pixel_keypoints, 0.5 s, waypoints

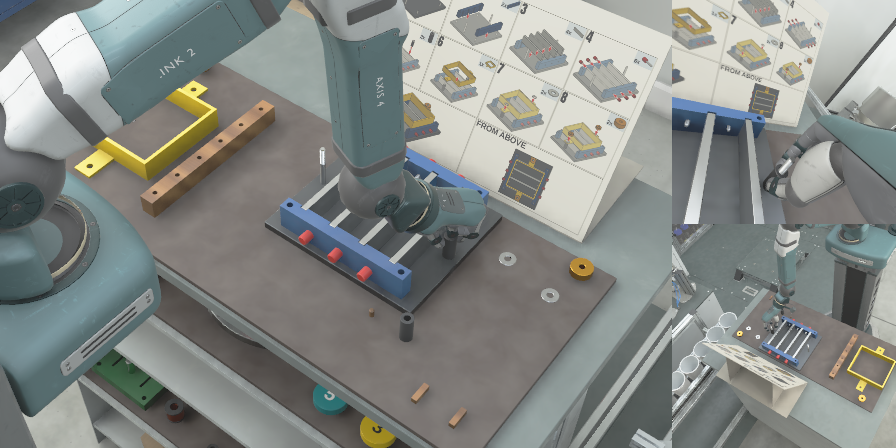R 150 19 1358, 2 49 87, 97 -23 11, 4, tips 15 34 124, 15 61 125, 7 45 63. Base. Camera 1079, 0 -67 -74

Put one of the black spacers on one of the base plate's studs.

R619452501601526501622518501t500498500i500501500m500500500
